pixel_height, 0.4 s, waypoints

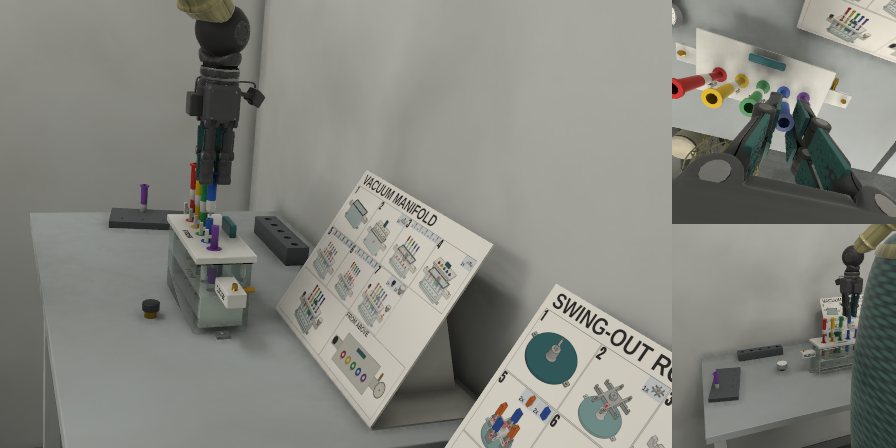R -172 317 1325, 0 100 -1, 37 -1 -93, 16. Camera 576, 3 28 96, 99 -10 0

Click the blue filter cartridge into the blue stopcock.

R212172257500500500484
